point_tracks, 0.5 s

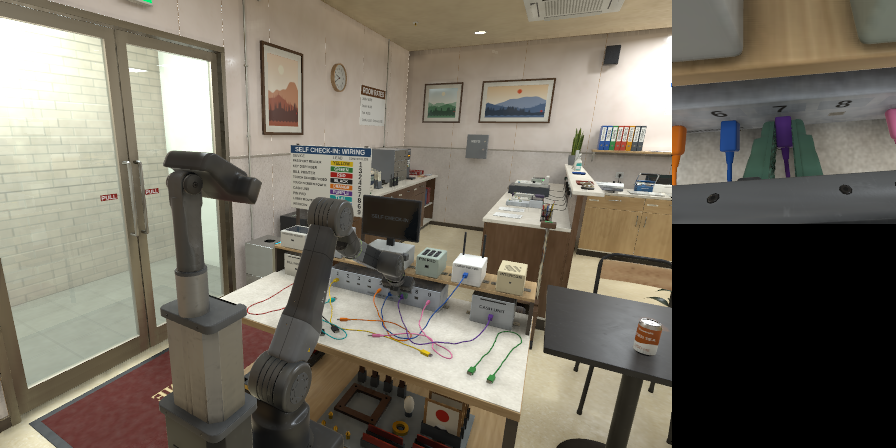R 258 274 1437, 31 61 73, 87 14 -48, 14. Base. Camera 656, 2 -97 -24
0: (395.8, 278.1, 1.349)
1: (397.4, 292.8, 1.445)
2: (405.7, 294.7, 1.428)
base: (0.000, 0.000, 0.000)

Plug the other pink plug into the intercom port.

0: (395.6, 278.0, 1.347)
1: (395.4, 292.4, 1.445)
2: (407.4, 295.3, 1.422)
